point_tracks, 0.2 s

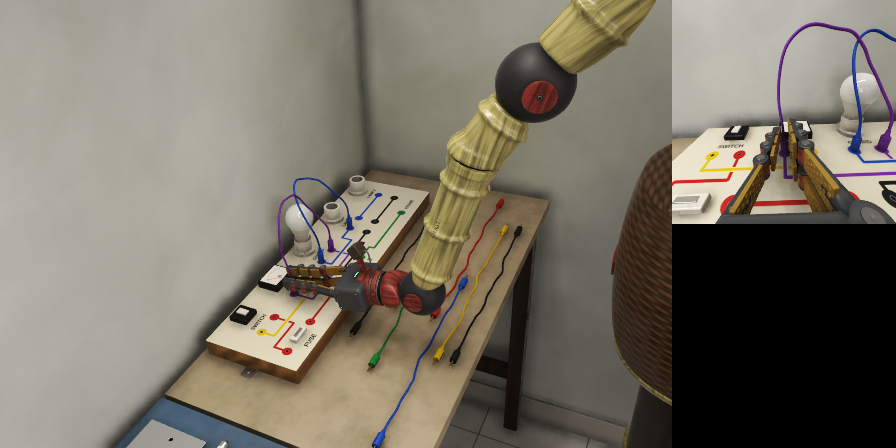R -82 111 1308, -84 -3 54, 47 -53 71, 13. Base. Camera 878, -9 -83 -55
0: (345.1, 283.9, 1.244)
1: (289.1, 284.1, 1.296)
2: (297.7, 274.3, 1.320)
base: (0.000, 0.000, 0.000)

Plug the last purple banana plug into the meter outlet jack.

0: (345.8, 284.2, 1.244)
1: (289.1, 285.9, 1.294)
2: (299.5, 274.1, 1.323)
